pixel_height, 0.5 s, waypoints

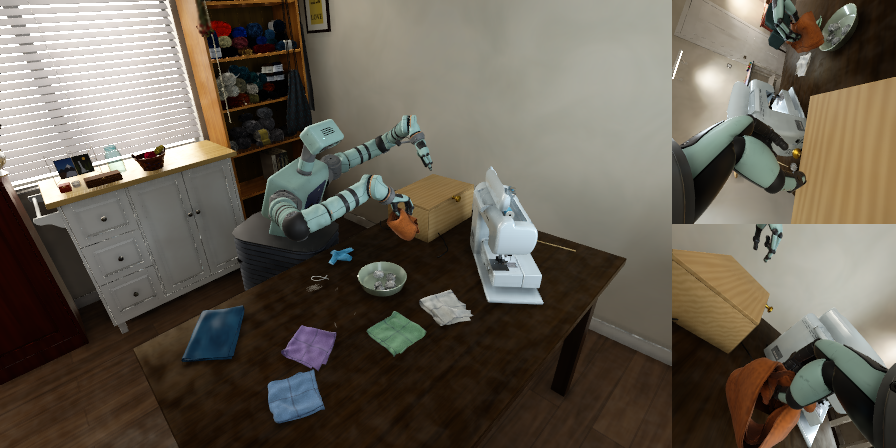R 196 629 1209, 20 98 8, 90 -21 37, 6, tips 10 31 103, 17 49 104, 4 51 105. L 353 567 1534, 35 94 4, -17 2 98, 22, tips 13 -15 104, 13 -64 105, 5 -37 62. Base. Camera 845, -4 47 88, 100 8 0

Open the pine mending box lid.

R403215216500500500494t504513495i500493498m500494498 L437173256526559491499t500500500i500500500m500500500 B500500500
